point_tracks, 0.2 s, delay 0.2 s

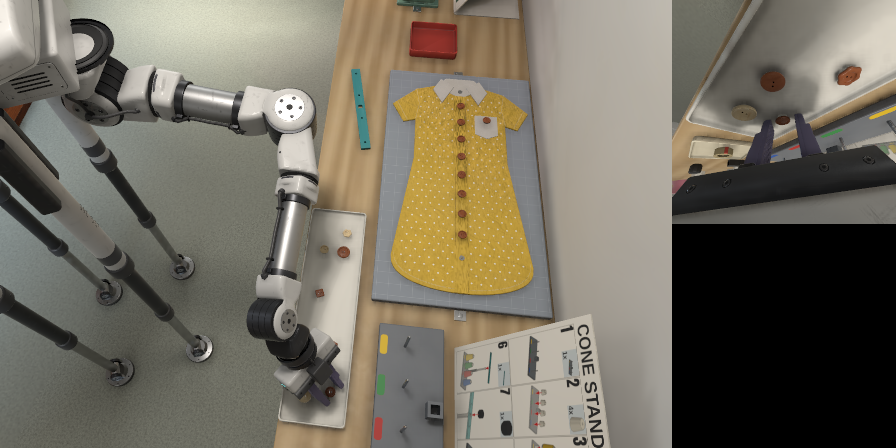R -11 313 927, 41 71 57, 64 -67 37, 30. Base. Camera 984, 0 -48 -88
0: (300.3, 354.0, 0.859)
1: (320.6, 400.4, 0.918)
2: (337.8, 379.1, 0.937)
base: (0.000, 0.000, 0.000)

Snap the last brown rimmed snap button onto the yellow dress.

0: (300.3, 353.9, 0.859)
1: (325.9, 394.0, 0.924)
2: (332.8, 385.4, 0.931)
